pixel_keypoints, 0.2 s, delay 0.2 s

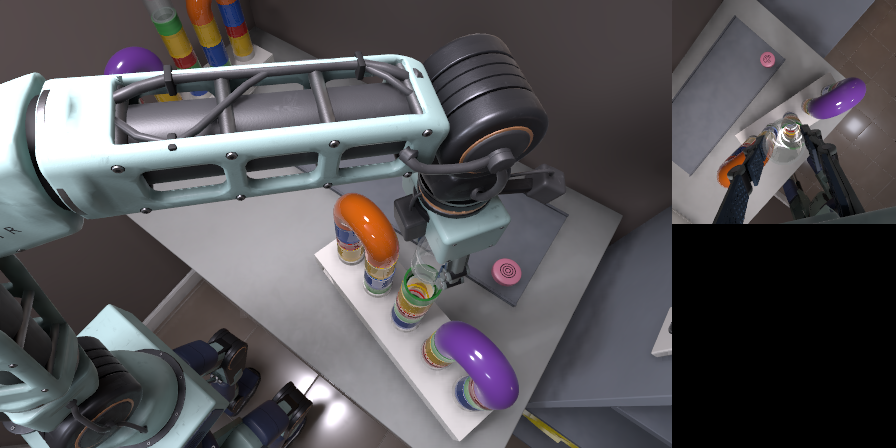R 129 39 504, 14 40 91, 31 85 -42, 54. Base. Camera 827, -5 -43 -90

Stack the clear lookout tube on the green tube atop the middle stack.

R600513504581532500603601506
